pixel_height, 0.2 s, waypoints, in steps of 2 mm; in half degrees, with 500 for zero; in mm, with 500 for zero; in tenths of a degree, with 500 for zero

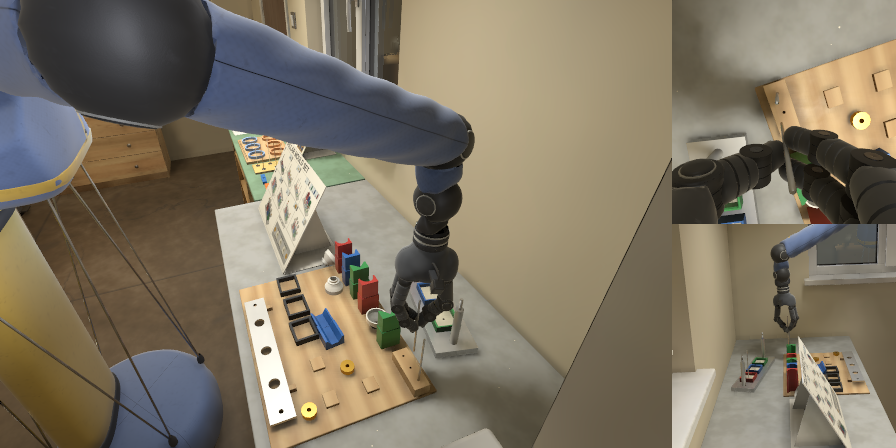R 140 562 518, -5 100 -4, -100 -5 4, 0, tips 0 -8 176, 15 9 178, -15 6 177. Base. Camera 1471, -2 54 84, 100 4 0

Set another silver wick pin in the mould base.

R422295465500497500500t500503499i500496499m500500499 B500500500
